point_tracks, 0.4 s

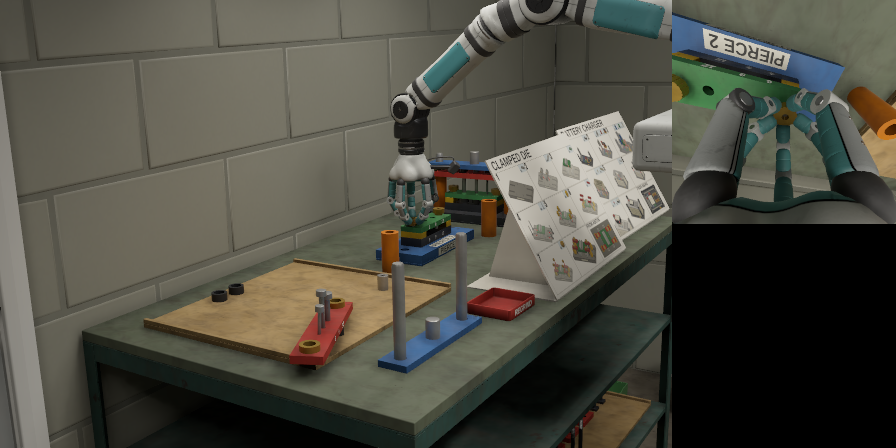R 178 -16 1964, 5 97 24, -96 11 -27, 21, tips 0 -19 145, 19 -7 146, 11 15 146, -11 13 144, -16 -5 144. Base. Camera 544, -4 -97 -23
0: (410.7, 164.7, 1.936)
1: (420.1, 214.9, 1.970)
2: (403.7, 216.9, 1.959)
3: (0.000, -0.019, 0.145)
4: (0.019, -0.007, 0.146)
5: (0.011, 0.015, 0.146)
6: (-0.011, 0.013, 0.144)
7: (-0.016, -0.005, 0.144)
base: (0.000, 0.000, 0.000)

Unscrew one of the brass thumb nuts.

0: (410.3, 163.5, 1.933)
1: (417.1, 214.2, 1.964)
2: (406.2, 215.4, 1.958)
3: (0.000, -0.017, 0.144)
4: (0.015, -0.005, 0.145)
5: (0.010, 0.011, 0.144)
6: (-0.007, 0.011, 0.143)
7: (-0.012, -0.004, 0.143)
